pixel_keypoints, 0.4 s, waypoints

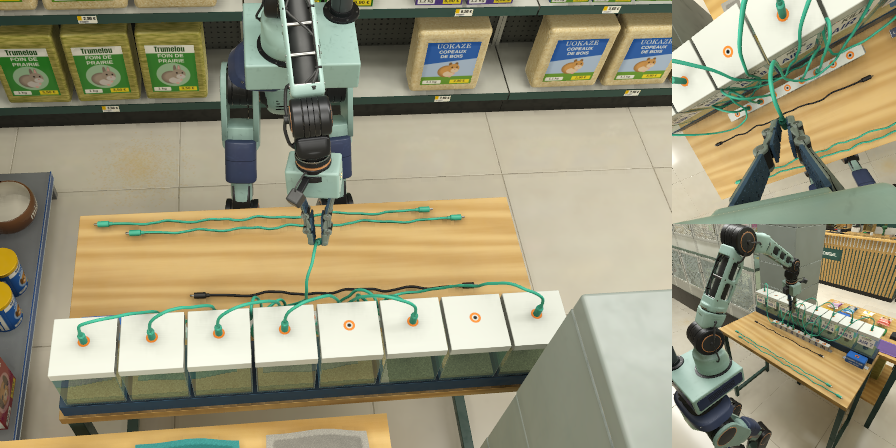R -34 19 1488, 3 70 71, -99 -6 10, 12. Camera 2280, 6 -56 -82

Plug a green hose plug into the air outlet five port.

R430468489439551474427553471
